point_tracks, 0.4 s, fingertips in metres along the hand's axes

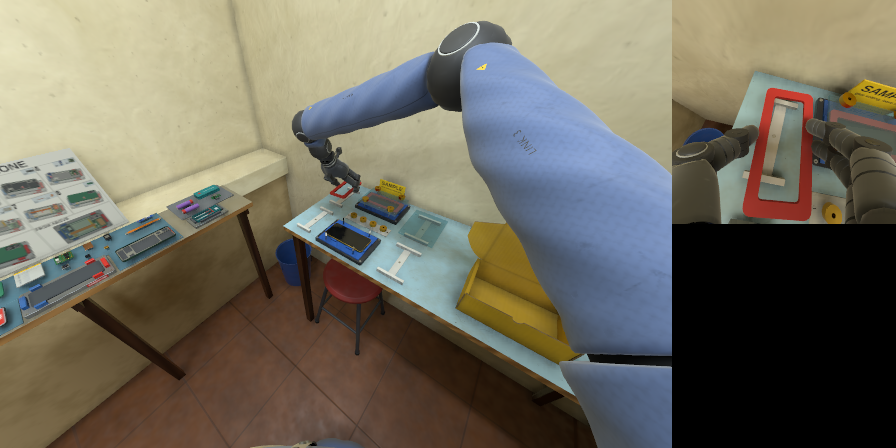R 42 -171 977, 36 32 87, 87 22 -44, 64, tips 0 -44 177, 15 38 177, -15 47 178. Base. Camera 581, 0 -76 -65
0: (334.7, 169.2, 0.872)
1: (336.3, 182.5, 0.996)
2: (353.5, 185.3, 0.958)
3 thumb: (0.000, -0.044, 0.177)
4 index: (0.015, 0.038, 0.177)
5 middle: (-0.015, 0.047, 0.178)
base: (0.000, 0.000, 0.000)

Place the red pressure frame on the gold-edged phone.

0: (344.5, 174.1, 0.794)
1: (337.5, 192.2, 0.907)
2: (354.7, 190.9, 0.902)
3 thumb: (0.000, -0.037, 0.176)
5 middle: (-0.015, 0.036, 0.177)
base: (0.000, 0.000, 0.001)
